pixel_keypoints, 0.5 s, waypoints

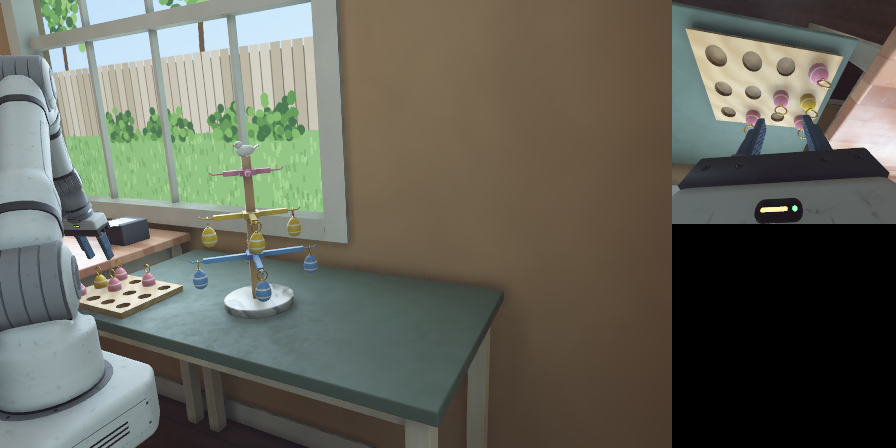R -643 82 1289, 14 84 52, -96 -1 28, 52. Camera 487, -5 -97 -24

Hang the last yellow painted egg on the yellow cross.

R237503532265557529246555532
